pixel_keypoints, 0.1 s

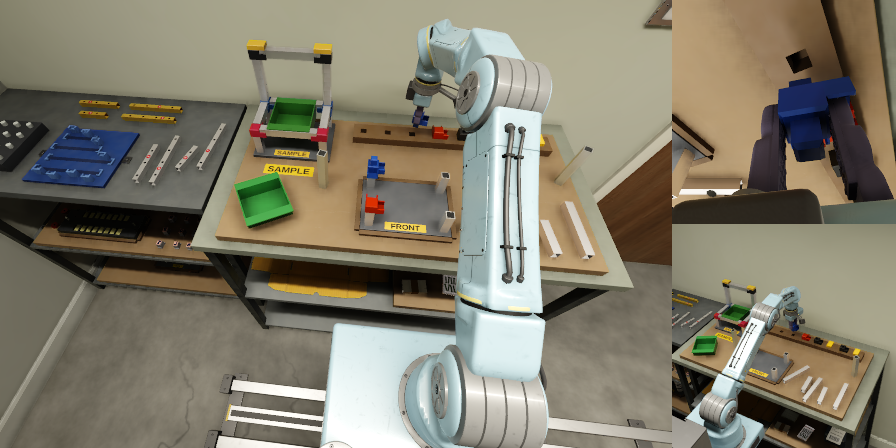R 224 -290 839, 0 55 84, 32 -79 52, 25. Base. Camera 659, 0 -55 -84

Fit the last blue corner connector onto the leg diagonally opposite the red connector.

R593273482579343487584331481 B500500500
